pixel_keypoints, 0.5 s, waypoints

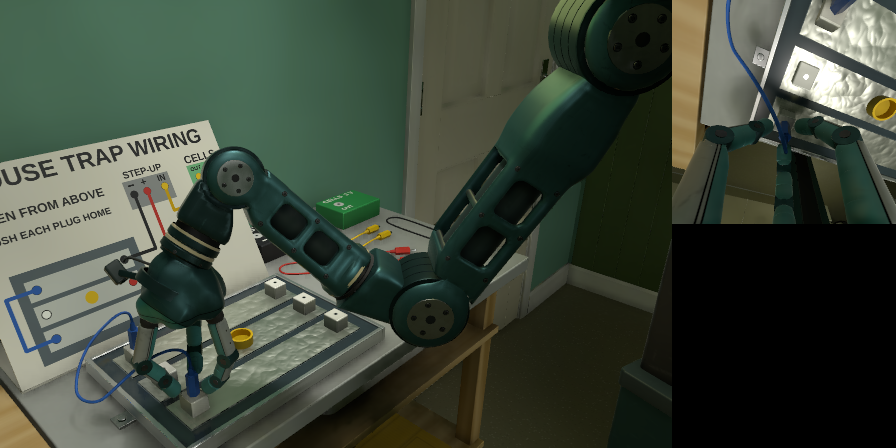R -168 178 690, 0 92 40, 80 -24 55, 29, tips 0 -23 152, 20 12 152, -19 11 152. Camera 510, 0 -92 -40

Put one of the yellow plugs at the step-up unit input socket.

R343556482332707481375683485t500500500i500500500m499501500
